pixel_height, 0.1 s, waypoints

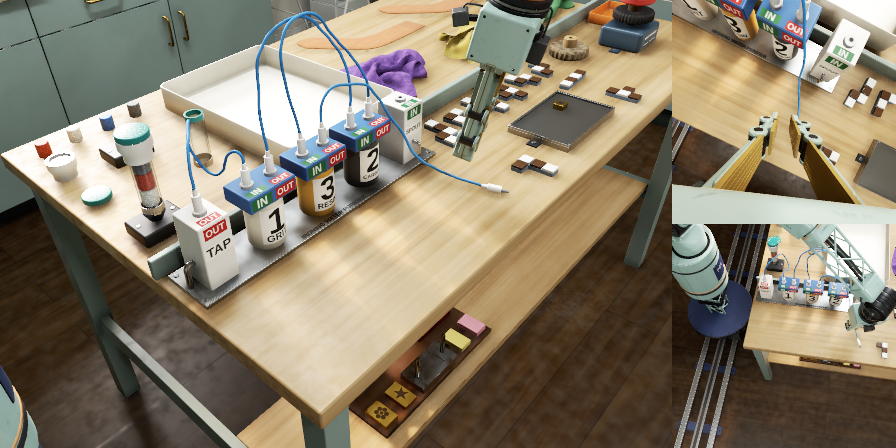R 200 524 890, -19 98 9, 43 0 90, 23. Camera 641, -3 61 79, 100 5 0

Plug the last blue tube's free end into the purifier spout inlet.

R492154077491493478500
